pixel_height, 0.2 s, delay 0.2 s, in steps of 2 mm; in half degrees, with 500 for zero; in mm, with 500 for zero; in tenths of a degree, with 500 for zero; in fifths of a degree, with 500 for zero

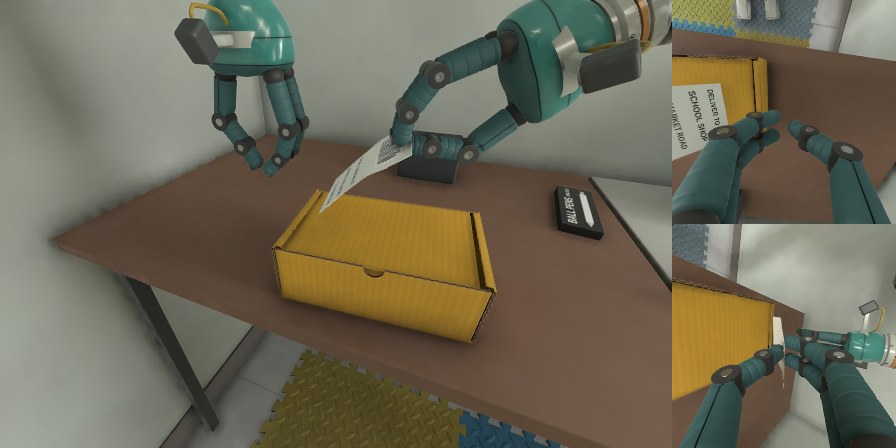R 69 81 268, -84 53 6, -53 -85 1, 0, tips 0 -7 145, 12 7 147, -12 6 146. L -83 122 319, 1 100 1, -95 0 31, 8, tips 0 13 145, 12 -12 147, -12 -12 146. Base. Head 16 34. Camera 1049, 0 56 83, 100 0 0

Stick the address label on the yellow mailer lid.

R403165469500500507500t500505498i500495498m500496498 L266158463500500500499t500501500i500501499m500500500 E500500
